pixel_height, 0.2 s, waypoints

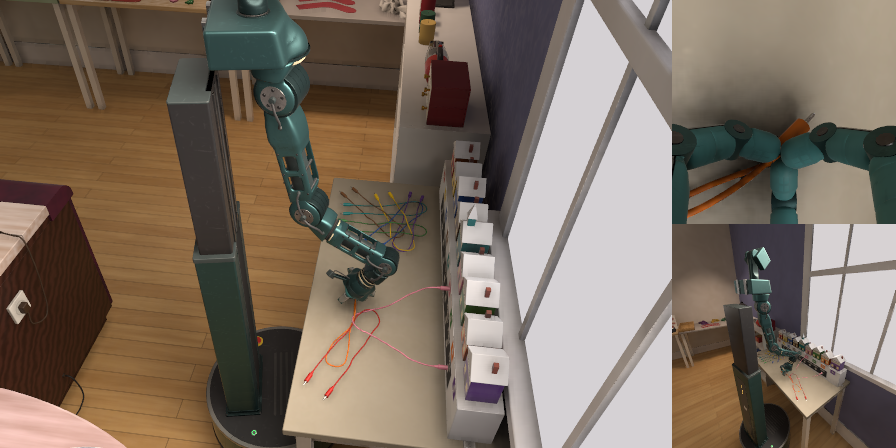R 73 1291 1111, -15 83 54, 72 -28 63, 4, tips 0 -12 136, 6 4 133, -10 6 136. Base. Camera 1309, 1 67 74, 100 -2 0

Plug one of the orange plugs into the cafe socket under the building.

R351286028500500500496t500504497i498499499m505497497 B500500500
